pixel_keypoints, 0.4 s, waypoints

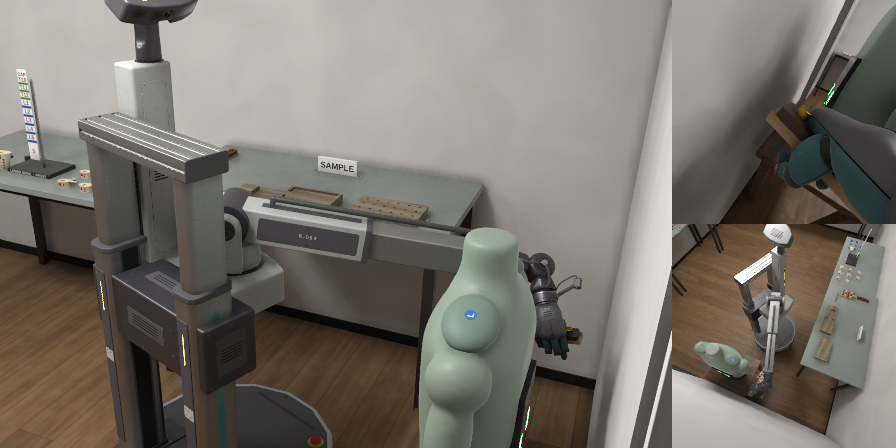R 562 330 1739, 29 93 22, -26 30 -92, 0, tips 17 47 112, 18 32 71, 5 29 74, -6 28 67, -15 22 67. Base. Camera 1673, 2 -92 -40

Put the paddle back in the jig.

R725658464743713470743721471t500501499i503500508m500500500r500500496l502500497 B500500500
